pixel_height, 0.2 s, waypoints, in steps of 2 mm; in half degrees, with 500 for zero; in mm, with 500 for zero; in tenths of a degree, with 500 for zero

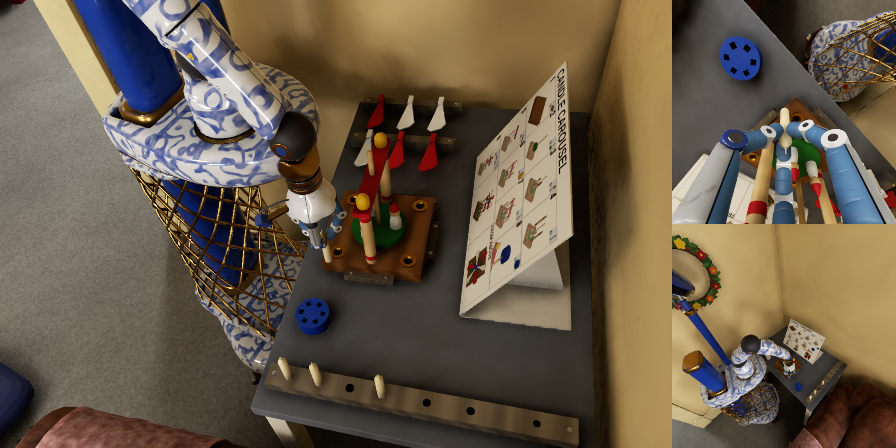R -141 789 647, 2 100 1, 1 -1 100, 8, tips 0 -9 146, 10 6 146, -13 7 146. Base. Camera 1694, -11 75 65, 99 14 0

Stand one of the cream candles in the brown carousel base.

R329215452501498500492t500510495i486493492m513492492
